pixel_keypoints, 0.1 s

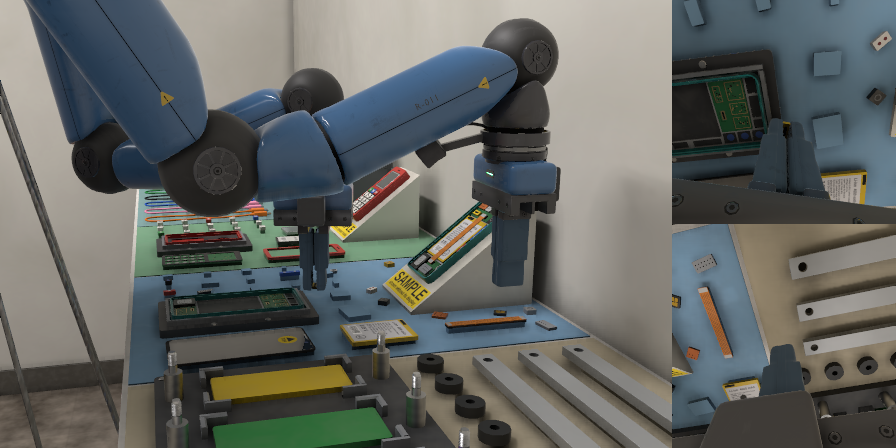R 182 52 783, 0 98 22, 23 21 -95, 0. L -27 69 935, 1 98 22, 100 1 -6, 6. Base. Camera 314, 0 -98 -22

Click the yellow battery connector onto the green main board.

R675404500664567503675577497 L452440509461578510446578507 B500500500
